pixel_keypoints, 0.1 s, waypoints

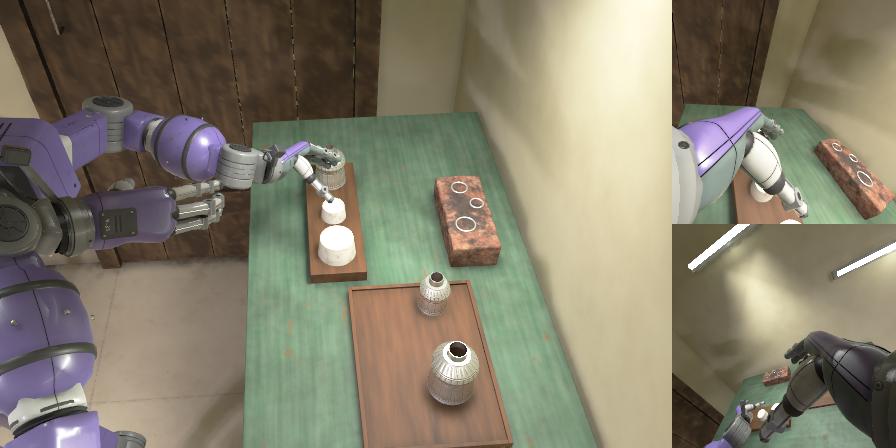R -210 -46 833, 15 -28 95, 99 7 -13, 96, tips 15 -12 123, 21 106 124, 4 106 125, -13 107 122. L -9 -95 1331, 79 48 39, -10 72 -68, 96, tips 15 12 123, 21 -105 125, 4 -106 126, -12 -107 122. Base. Camera 1060, -1 -69 -72

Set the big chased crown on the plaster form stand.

R294482500293440500379449500 L458405476502484473511428472t500500500i500500500m500500500r500501500 B500500500
